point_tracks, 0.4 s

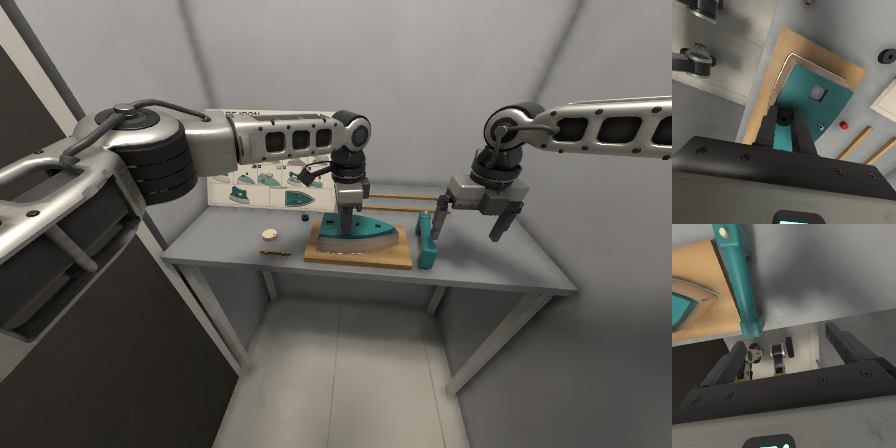R 265 20 460, 0 79 61, 100 3 -5, 110. L 23 2 522, 0 79 61, -8 -61 79, 20. Base. Camera 412, 0 -79 -61
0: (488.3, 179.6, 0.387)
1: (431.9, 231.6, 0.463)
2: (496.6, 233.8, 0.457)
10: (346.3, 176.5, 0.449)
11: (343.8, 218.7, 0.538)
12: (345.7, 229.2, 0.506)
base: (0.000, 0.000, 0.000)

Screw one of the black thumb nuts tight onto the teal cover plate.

0: (488.1, 179.8, 0.387)
1: (431.8, 231.7, 0.464)
2: (496.5, 233.8, 0.458)
10: (345.9, 179.3, 0.453)
11: (343.6, 221.2, 0.540)
12: (345.3, 230.6, 0.512)
